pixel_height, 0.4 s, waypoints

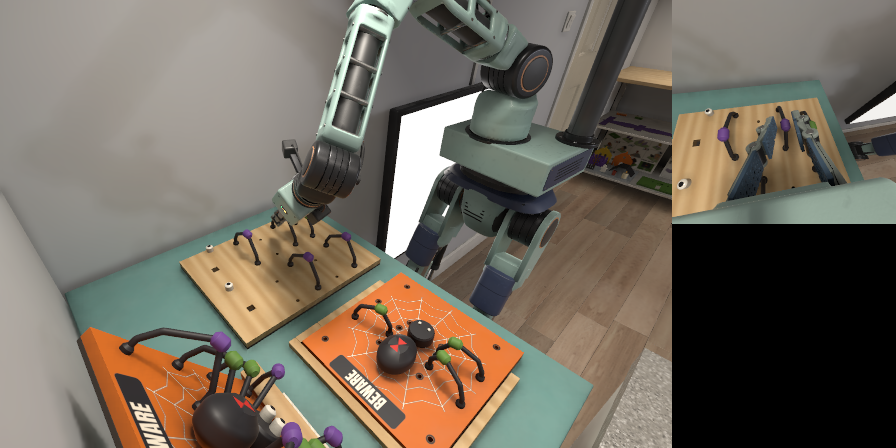R -98 413 636, -34 68 65, 72 -26 64, 29. Camera 486, 1 57 82, 100 -2 0

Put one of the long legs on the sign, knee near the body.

R285212074500499500480
